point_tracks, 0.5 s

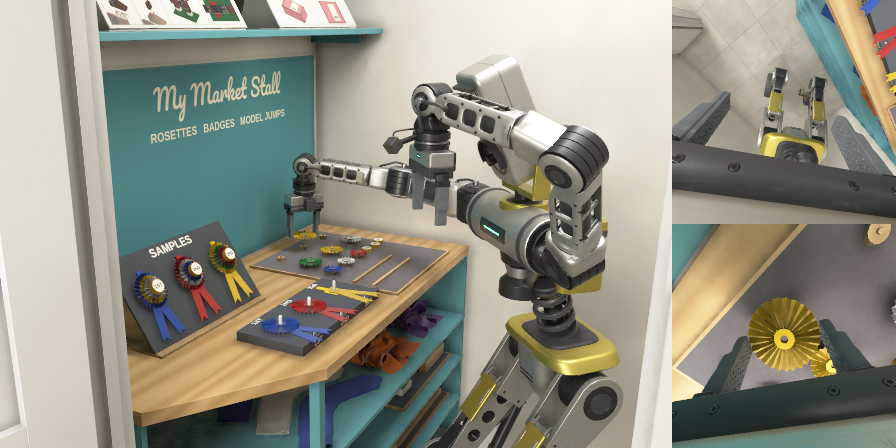R -99 23 2121, -4 94 33, 85 -14 51, 74. L 176 -25 1334, 0 96 28, -24 -27 93, 110. Base. Camera 1533, 0 -96 -27
0: (303.2, 192.5, 2.082)
1: (288.6, 232.9, 2.098)
2: (315.8, 228.2, 2.145)
10: (430.1, 147.2, 1.301)
11: (416.0, 201.6, 1.394)
12: (440.6, 218.7, 1.273)
base: (0.000, 0.000, 0.000)

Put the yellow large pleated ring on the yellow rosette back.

0: (311.5, 195.0, 1.968)
1: (296.1, 237.6, 1.984)
2: (324.5, 232.6, 2.031)
10: (430.2, 147.2, 1.300)
11: (416.1, 201.5, 1.394)
12: (440.8, 218.7, 1.273)
